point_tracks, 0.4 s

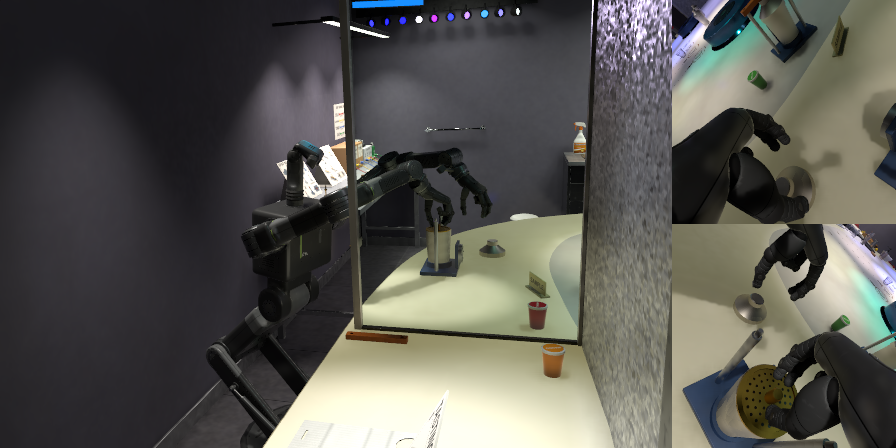R 358 -7 2078, 8 96 27, 97 -13 20, 28, tips 15 25 125, 24 68 126, 6 68 125, -10 40 66, -21 40 59. L 506 -40 2179, 5 97 23, -76 -11 64, 62, tips 15 -8 125, 23 -85 126, 6 -85 125, -10 -40 66, -22 -39 60. Base. Camera 663, -5 -97 -23
0: (436.3, 187.6, 2.045)
1: (430.9, 222.0, 2.073)
2: (443.8, 220.2, 2.083)
3: (0.015, 0.025, 0.125)
4: (0.024, 0.068, 0.126)
5: (0.006, 0.068, 0.125)
6: (-0.010, 0.040, 0.066)
7: (-0.021, 0.040, 0.059)
10: (473.2, 179.6, 2.152)
11: (463.1, 210.9, 2.205)
12: (483.4, 213.1, 2.153)
13: (0.015, -0.008, 0.125)
14: (0.023, -0.085, 0.126)
15: (0.006, -0.085, 0.125)
16: (-0.010, -0.040, 0.066)
17: (-0.022, -0.039, 0.060)
base: (0.000, 0.000, 0.000)

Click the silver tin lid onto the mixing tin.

0: (426.5, 180.7, 2.021)
1: (421.2, 215.6, 2.048)
2: (434.3, 213.8, 2.058)
10: (487.3, 194.1, 2.197)
11: (476.5, 224.6, 2.248)
12: (497.6, 226.7, 2.200)
15: (0.006, -0.086, 0.125)
17: (-0.021, -0.039, 0.060)
